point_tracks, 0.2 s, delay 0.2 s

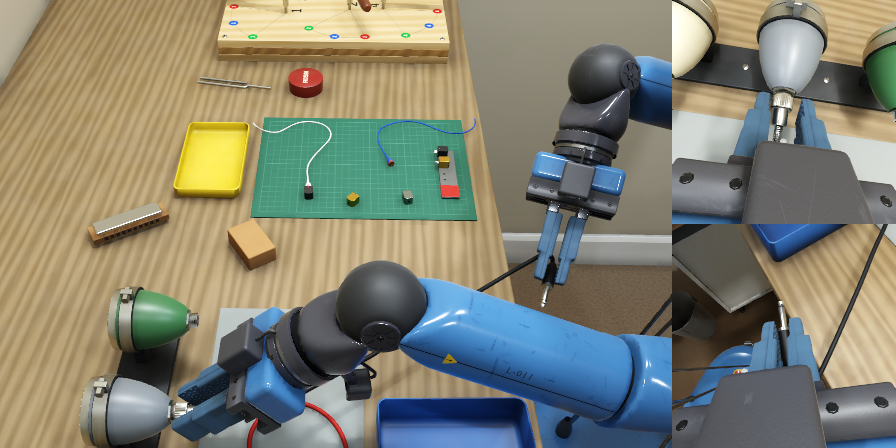R 235 52 844, -28 96 -6, -93 -25 25, 11. L -134 176 730, -77 49 42, 0 -65 76, 27. Base. Camera 709, 0 -72 -70
0: (578.6, 165.5, 0.852)
1: (564.9, 274.2, 0.840)
2: (536.0, 266.5, 0.848)
10: (287.4, 356.6, 0.680)
11: (196.7, 389.0, 0.748)
12: (189.6, 430.1, 0.712)
base: (0.000, 0.000, 0.000)

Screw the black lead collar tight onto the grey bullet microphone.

0: (578.8, 165.4, 0.851)
1: (559.7, 272.6, 0.842)
2: (541.3, 267.7, 0.847)
10: (284.6, 425.3, 0.653)
11: (194.2, 383.3, 0.733)
12: (193.3, 433.2, 0.730)
